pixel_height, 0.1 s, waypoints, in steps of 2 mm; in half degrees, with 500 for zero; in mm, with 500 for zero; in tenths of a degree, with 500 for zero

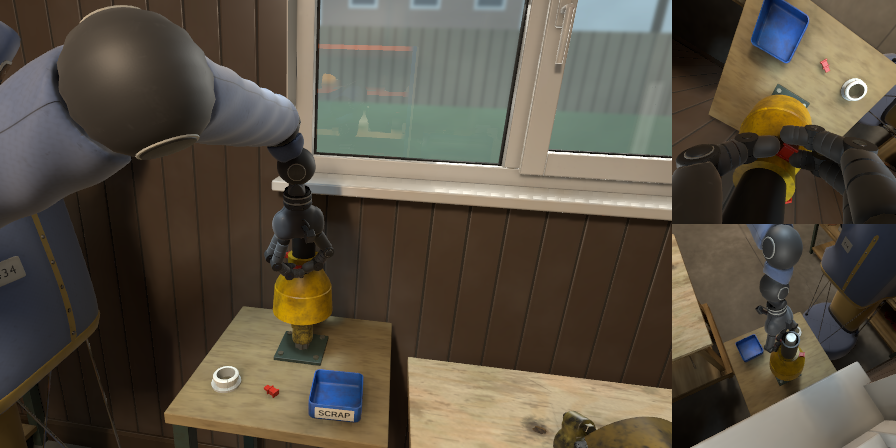R -66 399 857, 3 98 20, -94 9 -32, 4, tips 0 -16 157, 15 5 157, -15 17 159. Base. Camera 1340, 1 31 95, 100 -4 0

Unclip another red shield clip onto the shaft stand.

R299272471500500500496t500513494i500495498m500488495 B500500501
